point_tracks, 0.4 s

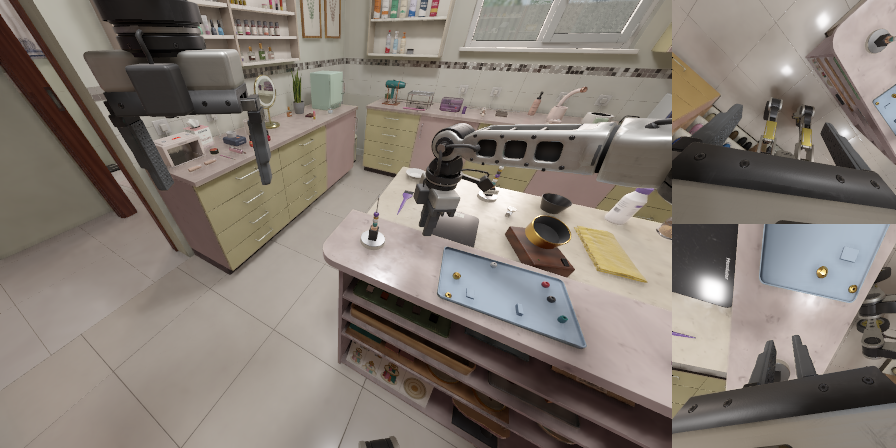R 223 7 557, 0 77 64, -2 64 -77, 24. L -148 -59 273, 0 77 64, 99 -7 9, 110. Base. Camera 1193, 0 -77 -64
0: (439.0, 183.1, 0.481)
1: (422.3, 220.3, 0.574)
2: (427.4, 231.6, 0.540)
10: (166.8, 50.3, 0.197)
11: (268.1, 171.6, 0.279)
12: (157.3, 177.3, 0.268)
base: (0.000, 0.000, 0.000)

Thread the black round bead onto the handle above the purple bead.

0: (485.8, 200.5, 0.454)
1: (460.4, 236.7, 0.547)
2: (468.1, 249.6, 0.513)
10: (166.9, 50.2, 0.197)
11: (268.1, 171.6, 0.279)
12: (157.3, 177.2, 0.268)
